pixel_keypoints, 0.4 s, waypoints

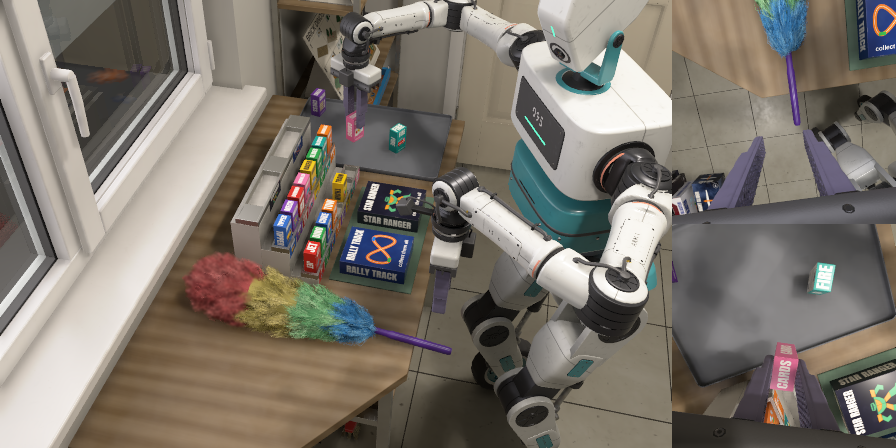R 49 -268 1944, 1 74 67, 73 46 -51, 27. L 199 134 1421, 0 74 68, 25 -65 71, 50. Base. Camera 1255, -1 -74 -67

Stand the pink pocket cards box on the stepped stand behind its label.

R516318479508376477524380484 L610536500 B500500500
